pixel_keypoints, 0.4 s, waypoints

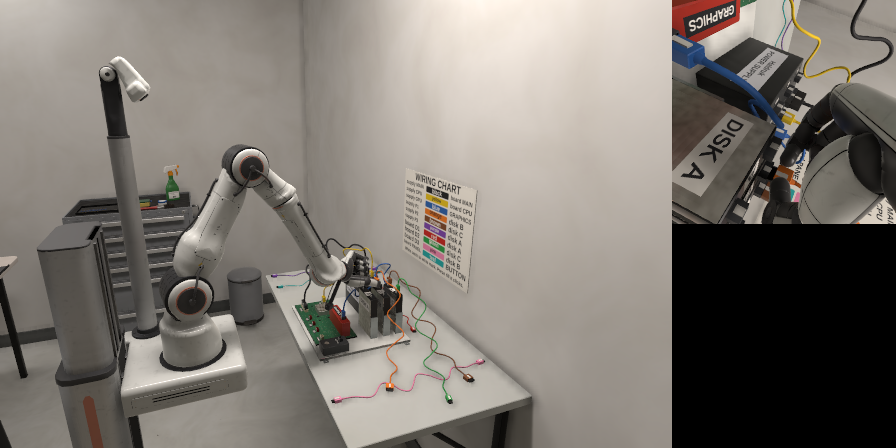R 145 205 1494, 89 26 38, -34 -19 92, 6, tips 25 46 156, 26 83 157, 9 64 89, -14 61 79, -31 60 72. Base. Camera 814, -1 -96 -29

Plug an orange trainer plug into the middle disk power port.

R511574500540586504538585497t503523488i504479488m500500500r500500500l501500500 B500500500
